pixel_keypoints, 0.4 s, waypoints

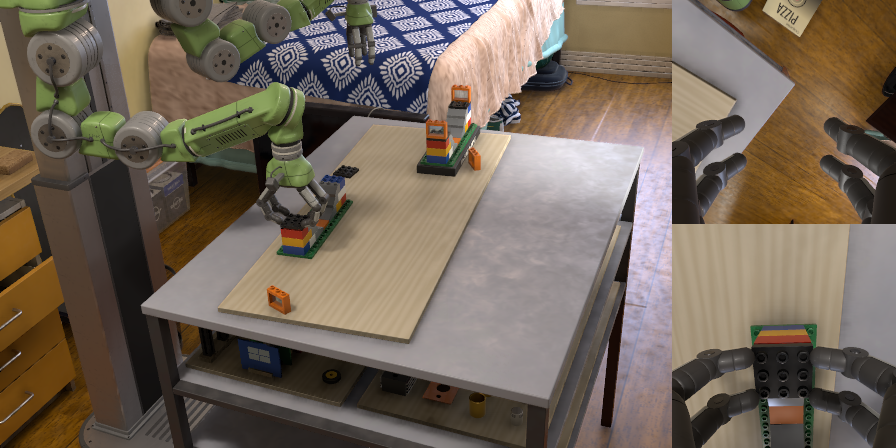R -84 -5 1773, 8 88 47, -93 -10 35, 41, tips 18 -29 133, 18 27 131, -18 28 131, -18 -28 131. L 70 -465 2385, 7 88 48, -19 -46 87, 65, tips 18 41 147, 18 -41 147, -18 -41 147, -18 41 147. Base. Camera 923, -7 -87 -48

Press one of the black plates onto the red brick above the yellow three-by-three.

R453424504468503505448500502t500500501i500497499m500497499r500505498 L522184500521241502528256498t500500500i500500500m500500500r500501501 B500500500
